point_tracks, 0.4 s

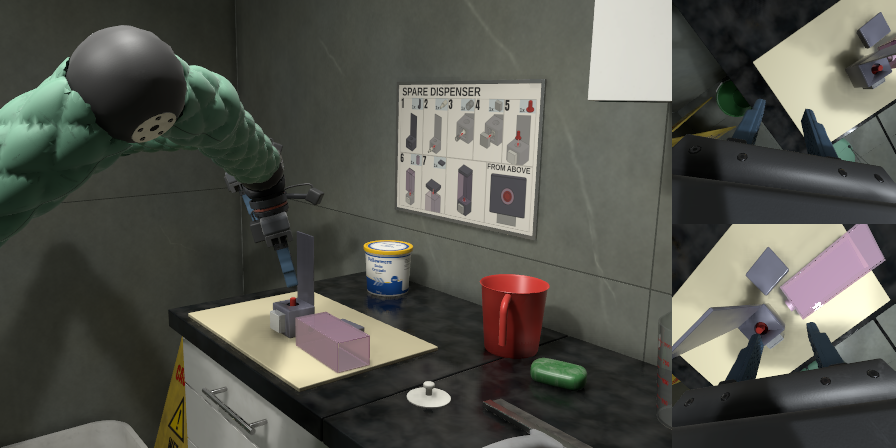R -85 93 1221, 25 94 22, 12 19 -97, 57. L -164 -14 1464, 34 93 12, -20 19 -96, 48. Base. Camera 465, 0 -98 -20
0: (271.5, 212.0, 1.194)
1: (287.9, 268.3, 1.258)
2: (290.3, 279.5, 1.183)
10: (241.4, 165.5, 1.450)
11: (256.1, 219.6, 1.431)
12: (265.4, 214.0, 1.497)
base: (0.000, 0.000, 0.000)

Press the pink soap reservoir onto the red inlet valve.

0: (288.4, 206.9, 1.168)
1: (300.4, 266.1, 1.236)
2: (289.9, 280.0, 1.143)
10: (241.6, 165.4, 1.450)
11: (256.2, 219.6, 1.431)
12: (265.6, 214.0, 1.497)
